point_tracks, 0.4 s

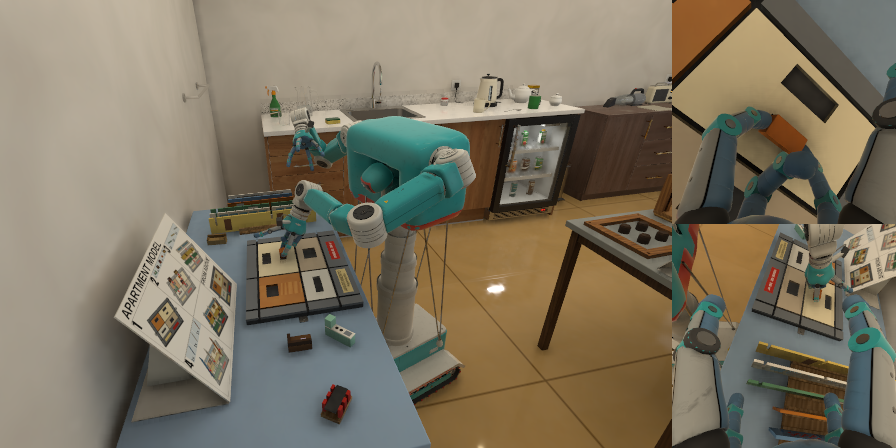R -121 -255 1459, 13 90 -42, -94 24 23, 126, tips 0 -73 123, 72 0 123, 0 72 123, -72 0 123. L -175 88 1233, -41 89 22, -89 -34 -31, 72, tips 0 102 102, 24 0 124, 0 17 79, -24 0 124. Base. Camera 681, -2 -89 -46
0: (301.5, 134.1, 1.509)
1: (321.5, 153.0, 1.442)
2: (287.4, 163.5, 1.476)
3: (0.000, -0.073, 0.123)
4: (0.072, 0.000, 0.123)
5: (0.000, 0.072, 0.123)
6: (-0.072, 0.000, 0.123)
10: (296.4, 217.4, 1.207)
11: (269.5, 244.9, 1.219)
12: (295.2, 253.6, 1.247)
13: (0.000, 0.102, 0.102)
14: (0.024, 0.000, 0.124)
15: (0.000, 0.017, 0.079)
16: (-0.024, 0.000, 0.124)
base: (0.000, 0.000, 0.000)

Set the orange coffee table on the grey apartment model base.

0: (301.5, 134.1, 1.509)
1: (321.5, 153.1, 1.442)
2: (287.3, 163.5, 1.476)
10: (296.2, 217.9, 1.209)
11: (269.3, 245.4, 1.221)
12: (294.9, 254.0, 1.249)
14: (0.014, 0.000, 0.120)
16: (-0.014, 0.000, 0.120)
